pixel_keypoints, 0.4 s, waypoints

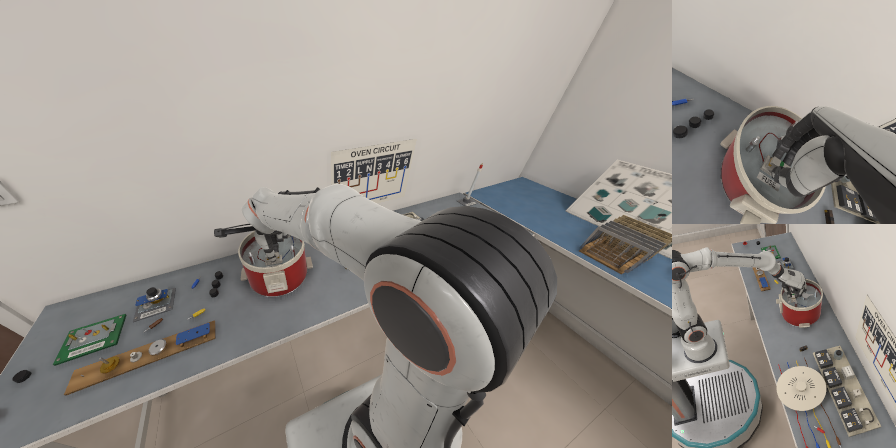R -214 98 748, -2 79 61, -27 -59 76, 8, tips 21 49 176, 34 79 177, 8 78 177, -14 60 79, -31 59 72. Camera 682, 0 -79 -61

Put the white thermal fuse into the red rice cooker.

R430505509437548513436543503t504533487i497485494m499485493r500500500l501500500
